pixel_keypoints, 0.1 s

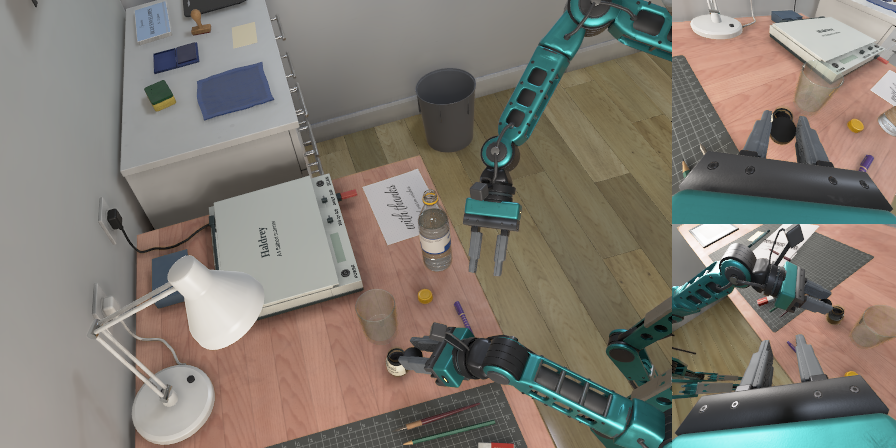R 273 80 1228, -13 99 0, -93 -12 35, 34. L 144 241 1253, -63 9 77, 53 -68 51, 35. Camera 1919, -19 -67 -72

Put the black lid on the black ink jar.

L621699512572681500568694514
